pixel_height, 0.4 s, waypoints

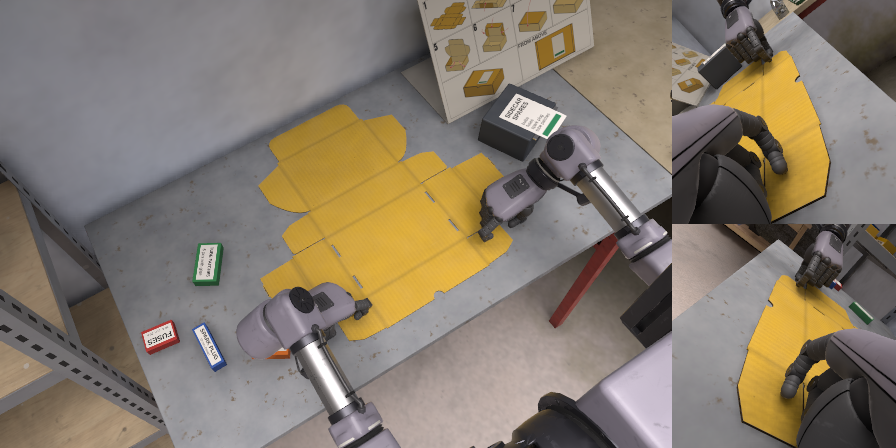R 241 1027 564, -13 99 -6, -91 -14 -39, 25, tips 16 18 108, 23 74 109, 5 44 74, -11 40 66, -27 38 60. L -68 1027 378, 11 99 9, -77 14 -63, 25, tips 16 -19 108, 23 -74 110, 5 -44 74, -11 -40 66, -27 -38 60. Base. Camera 1028, -7 86 50, 100 8 0

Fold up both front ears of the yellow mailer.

R495231000500500500499t500500500i500500500m500500500r500500500l500500500 L345323000500500500501t499501501i500500500m500500500r500500500l500500500 B500500500
